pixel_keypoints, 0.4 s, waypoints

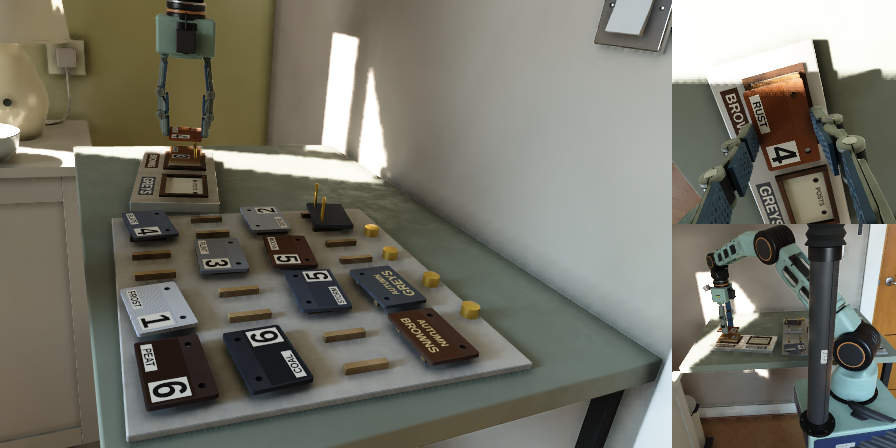R -271 -180 1000, -11 92 37, 97 1 26, 55. Base. Camera 319, 11 -92 -37

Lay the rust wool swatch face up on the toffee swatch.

R350249501330350502369353500
